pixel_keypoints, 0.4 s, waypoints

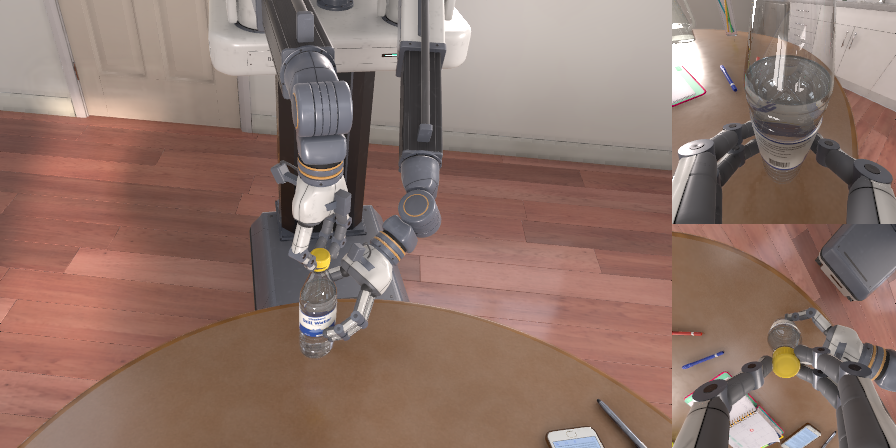R -26 45 862, -4 75 66, 57 -52 63, 21, tips 0 -19 145, 12 19 146, -12 20 146. L -25 158 966, -69 72 -11, -63 -52 57, 48, tips 0 33 145, 12 -33 146, -12 -31 146. Camera 819, 4 -76 -65

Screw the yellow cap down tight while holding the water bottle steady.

R482450502474550510489540493t500531483i500475489m500475489 L533562500475626496493654505t500483495i500513497m500514496
